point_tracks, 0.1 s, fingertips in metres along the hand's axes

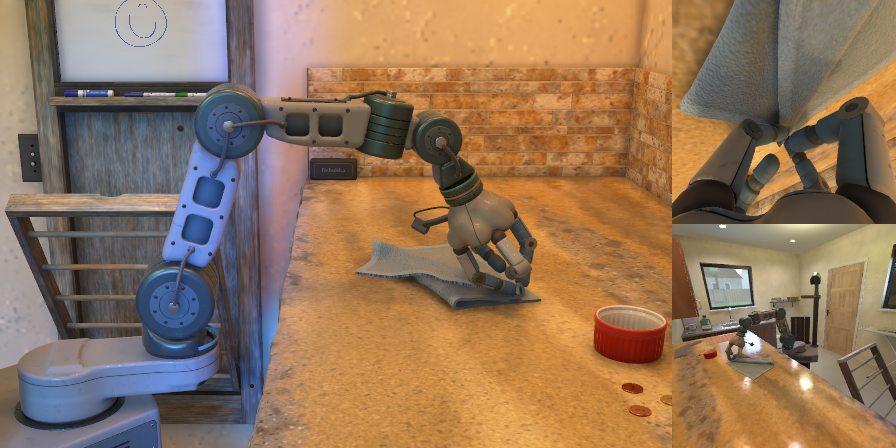R 269 88 1263, 50 82 29, 83 -54 11, 2, tips 0 -8 156, 20 0 125, 0 13 157, -20 0 125. Camera 1526, 0 -96 -27
0: (476.4, 216.5, 1.228)
1: (506.0, 285.1, 1.262)
2: (517.5, 277.2, 1.264)
3 thumb: (0.000, -0.008, 0.156)
4 index: (0.020, 0.000, 0.125)
5 middle: (0.000, 0.013, 0.157)
6 ring: (-0.020, 0.000, 0.125)

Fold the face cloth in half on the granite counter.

0: (476.2, 216.8, 1.228)
1: (506.2, 285.1, 1.262)
2: (516.8, 277.8, 1.264)
3 thumb: (0.000, -0.009, 0.155)
5 middle: (0.000, 0.009, 0.153)
